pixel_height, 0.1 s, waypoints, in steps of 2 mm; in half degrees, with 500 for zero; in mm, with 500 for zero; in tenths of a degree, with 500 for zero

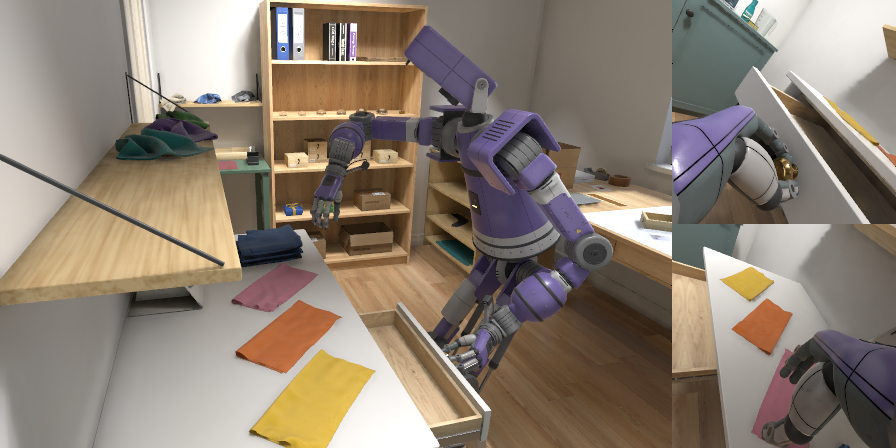R -10 477 1367, 0 100 0, -44 -1 -90, 58, tips 15 10 124, 21 83 125, 4 83 125, -13 84 122. L 292 731 1050, -96 29 -3, -3 0 100, 20, tips 15 -30 123, 21 -63 125, 5 -68 125, -13 -60 122. Base. Camera 1460, 1 33 94, 100 -2 0

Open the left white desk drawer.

R329220491500500500500t500500500i500500500m500500500r500500500 L450355364500499499486t504470487i499518493m500511496r500500500 B500500500
